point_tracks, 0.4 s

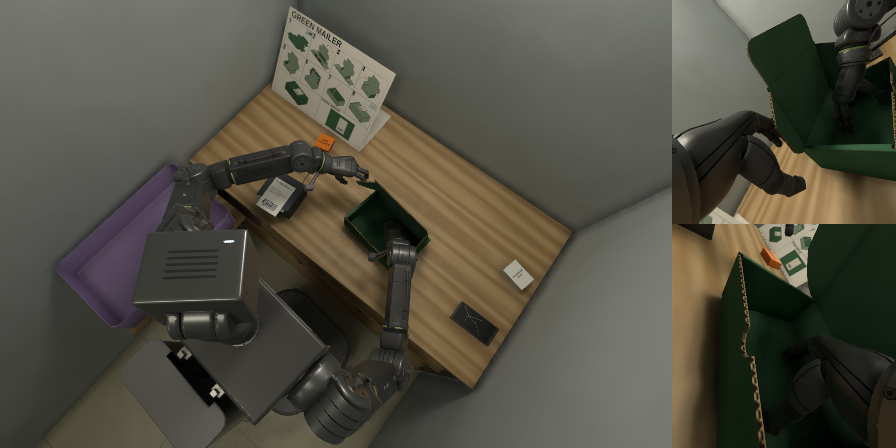R 167 48 1239, 0 29 96, 0 -96 29, 81, tips 14 -6 103, 20 88 104, 5 89 105, -8 34 56, -18 33 50. L 58 -133 1172, 39 30 87, -92 9 38, 50, tips 12 -8 105, 20 -70 106, 5 -71 106, -8 -33 56, -18 -33 50. Base. Camera 1223, 1 -32 -95
0: (391.2, 227.3, 1.125)
1: (386.7, 252.8, 1.224)
2: (385.4, 223.0, 1.254)
3: (0.014, -0.006, 0.103)
4: (0.020, 0.088, 0.104)
5: (0.005, 0.089, 0.105)
6: (-0.008, 0.034, 0.056)
7: (-0.018, 0.033, 0.050)
10: (339.0, 162.9, 1.067)
11: (343.2, 181.4, 1.185)
12: (364.4, 178.4, 1.159)
13: (0.012, -0.008, 0.105)
14: (0.020, -0.070, 0.106)
15: (0.005, -0.071, 0.106)
16: (-0.008, -0.033, 0.056)
17: (-0.018, -0.033, 0.050)
base: (0.000, 0.000, 0.000)

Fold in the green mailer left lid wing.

0: (390.0, 228.8, 1.140)
1: (385.5, 254.8, 1.237)
2: (383.7, 226.1, 1.270)
4: (0.020, 0.089, 0.105)
5: (0.009, 0.082, 0.107)
7: (-0.018, 0.033, 0.049)
10: (338.7, 163.7, 1.074)
11: (342.8, 182.1, 1.192)
12: (364.1, 179.0, 1.166)
14: (0.022, -0.072, 0.105)
16: (-0.008, -0.034, 0.055)
